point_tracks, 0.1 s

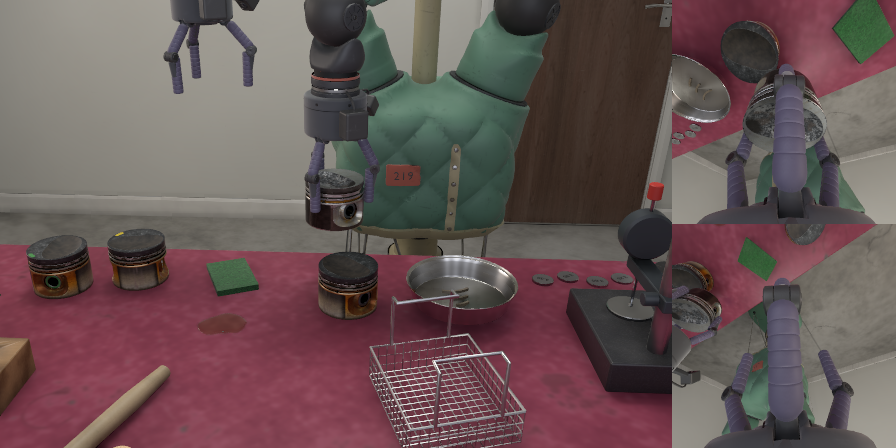R -183 -198 938, 0 91 41, -100 -2 5, 102. L -2 -39 915, -1 91 41, -100 -3 5, 81. Camera 475, 0 -91 -41
0: (200.2, -3.2, 0.889)
1: (249.4, 85.5, 0.936)
2: (165.3, 84.4, 0.941)
10: (334.3, 111.0, 0.866)
11: (297.8, 194.3, 0.917)
12: (369.8, 196.2, 0.913)

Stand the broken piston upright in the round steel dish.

0: (200.6, -3.2, 0.889)
1: (249.6, 85.6, 0.935)
2: (165.5, 84.4, 0.941)
10: (384.2, 111.2, 0.841)
11: (358.4, 197.3, 0.891)
12: (403.7, 198.4, 0.888)
